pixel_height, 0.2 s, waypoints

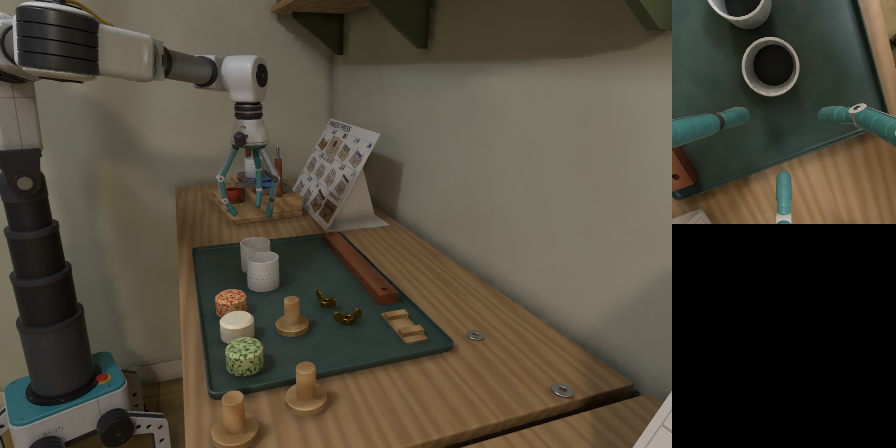R -186 303 998, 0 100 0, -83 0 55, 73, tips 0 -43 200, 37 21 199, -37 21 199. Base. Camera 426, 0 32 95, 100 -1 0

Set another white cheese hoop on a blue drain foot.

R253224103500500500501t500500500i500500500m500500500 B500500500
